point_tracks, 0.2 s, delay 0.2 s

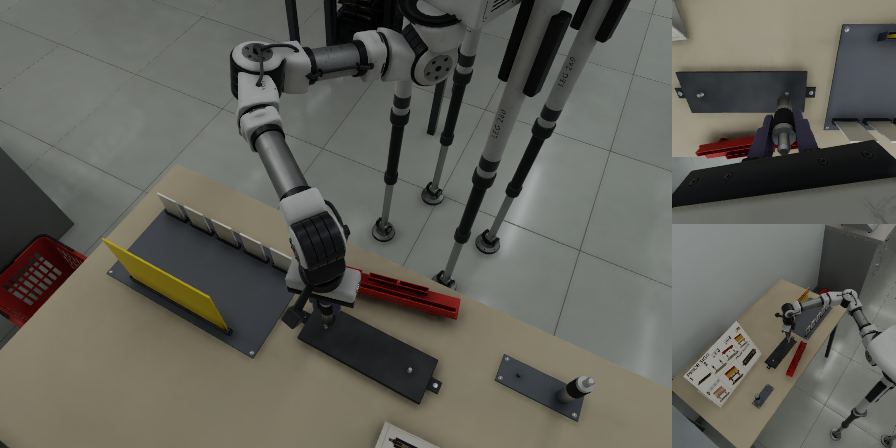R -16 144 802, 4 54 84, -96 -21 18, 26. Base. Camera 869, -3 -54 -84
0: (321.8, 274.1, 0.702)
1: (338.5, 307.3, 0.798)
2: (313.7, 300.8, 0.807)
base: (0.000, 0.000, 0.000)

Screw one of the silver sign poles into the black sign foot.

0: (318.7, 277.3, 0.716)
1: (331.7, 308.8, 0.814)
2: (313.7, 304.2, 0.819)
